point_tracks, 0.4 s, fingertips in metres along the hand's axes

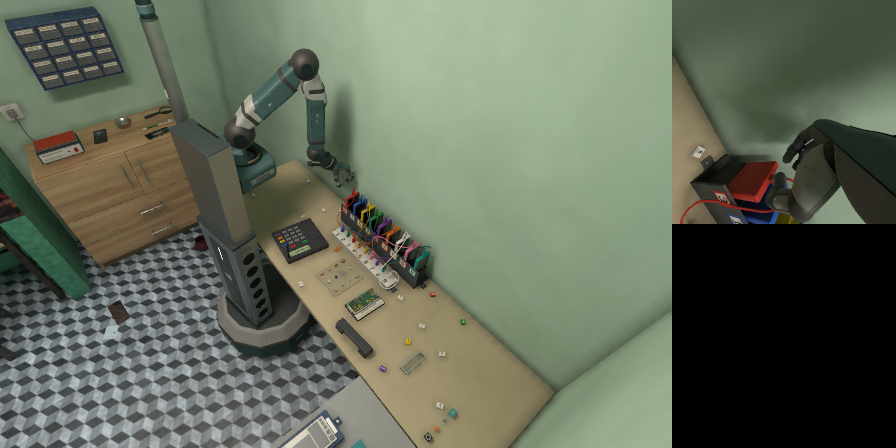R 47 -175 1602, 27 85 45, 73 -48 48, 9, tips 18 30 106, 18 64 108, 6 44 75. Base. Camera 1249, 1 -69 -73
0: (338.3, 159.9, 1.549)
1: (343.0, 185.9, 1.595)
2: (347.6, 183.2, 1.609)
3 thumb: (0.018, 0.030, 0.106)
4 index: (0.018, 0.064, 0.108)
5 middle: (0.006, 0.044, 0.075)
base: (0.000, 0.000, 0.000)

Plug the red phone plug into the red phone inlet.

0: (333.7, 156.2, 1.517)
1: (331.2, 183.1, 1.564)
2: (336.1, 181.7, 1.580)
3 thumb: (0.018, 0.030, 0.107)
4 index: (0.018, 0.064, 0.107)
5 middle: (0.006, 0.044, 0.074)
base: (0.000, 0.000, -0.001)
